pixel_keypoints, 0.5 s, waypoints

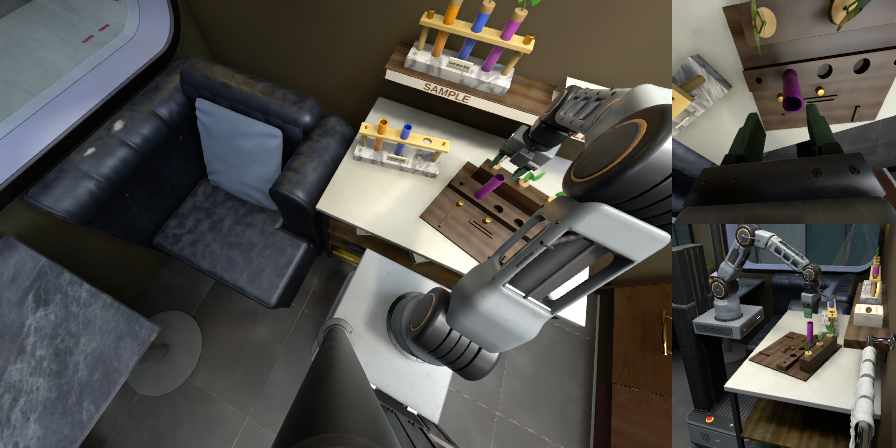R 472 -158 621, 0 37 93, 76 61 -24, 52. Base. Camera 701, 0 -37 -93

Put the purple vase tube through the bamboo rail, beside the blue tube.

R707374511658409509682431508 B500500500
